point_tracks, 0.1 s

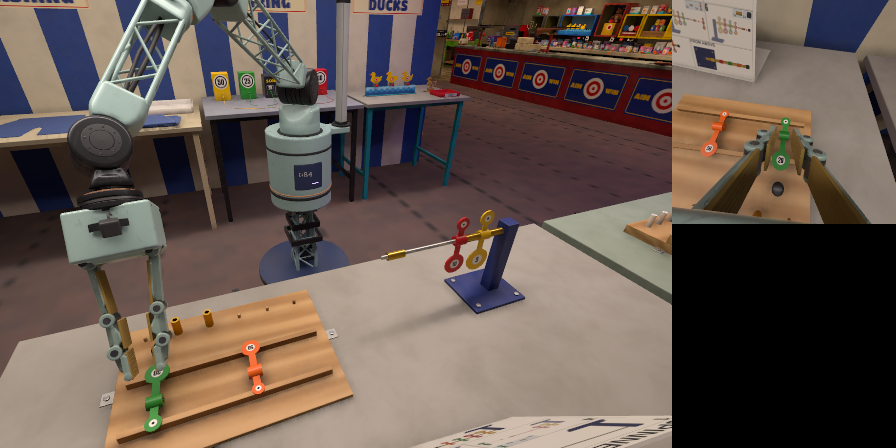R -302 210 534, 22 97 -3, -93 20 -31, 30. Camera 547, 1 -86 -52
0: (128.0, 281.9, 0.538)
1: (160.8, 351.6, 0.542)
2: (125.6, 361.8, 0.527)

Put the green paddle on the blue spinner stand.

0: (131.4, 286.2, 0.543)
1: (162.0, 356.2, 0.546)
2: (126.9, 365.7, 0.530)
